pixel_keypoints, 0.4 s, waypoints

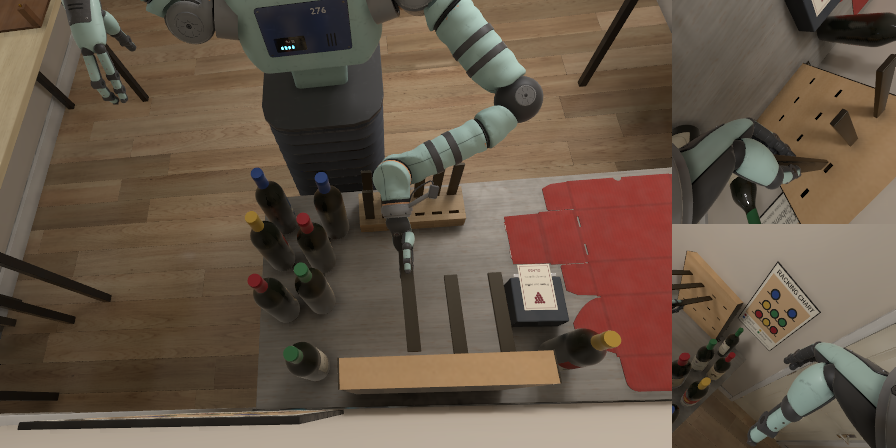R -318 -231 636, 12 39 91, 2 92 -39, 81, tips 13 -10 103, 18 89 104, 3 90 105. L 144 96 854, -4 80 -60, -17 -60 -78, 6, tips 13 -28 104, 18 -46 106, 3 -47 105. Base. Camera 1140, -12 -39 -91

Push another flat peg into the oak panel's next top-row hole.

R234166500295232500283310500 L565501490570567491570575486t501495498i500503499m500502500 B500500500
